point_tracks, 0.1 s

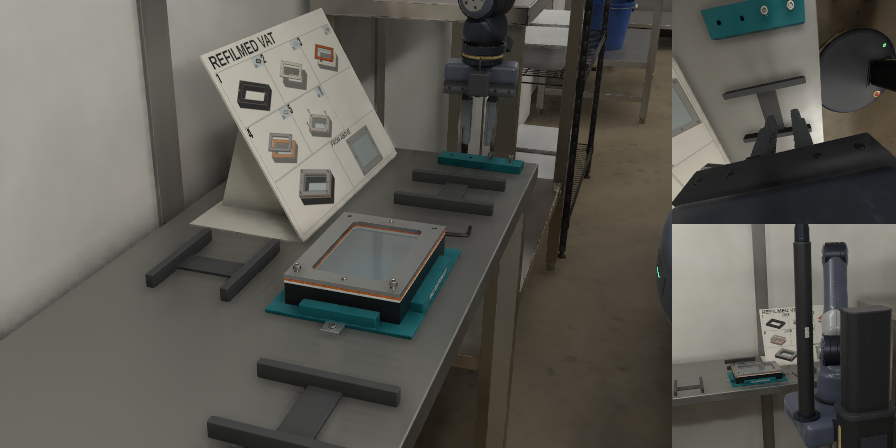R 228 -141 1360, 0 92 40, 96 10 -24, 22. Base. Camera 1382, -1 -91 -40
0: (481.3, 61.7, 1.312)
1: (463.1, 134.5, 1.365)
2: (489.5, 136.6, 1.355)
base: (0.000, 0.000, 0.000)

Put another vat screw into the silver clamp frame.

0: (488.9, 58.2, 1.371)
1: (471.3, 127.6, 1.426)
2: (496.3, 130.1, 1.413)
